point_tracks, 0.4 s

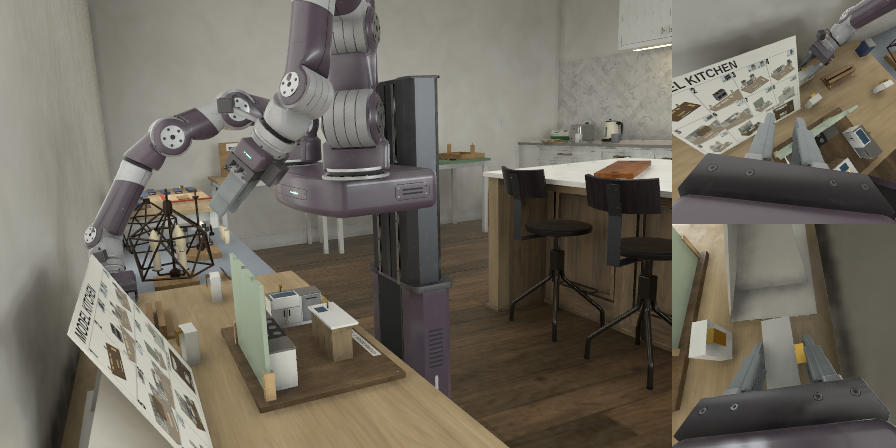R -448 219 1096, 33 84 -43, -89 13 -44, 51. L -179 -33 859, -60 72 35, 31 -19 93, 27. Base. Camera 1276, -5 -98 -19
0: (109.3, 277.8, 1.148)
1: (136.2, 325.3, 1.112)
2: (99.3, 332.8, 1.080)
10: (265.9, 145.8, 0.818)
11: (231.7, 200.6, 0.881)
12: (217.0, 205.1, 0.837)
base: (0.000, 0.000, 0.000)

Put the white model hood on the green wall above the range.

0: (132.9, 243.3, 1.139)
1: (158.1, 291.8, 1.105)
2: (127.1, 297.4, 1.079)
10: (266.3, 145.7, 0.818)
11: (232.1, 200.6, 0.881)
12: (217.4, 205.0, 0.837)
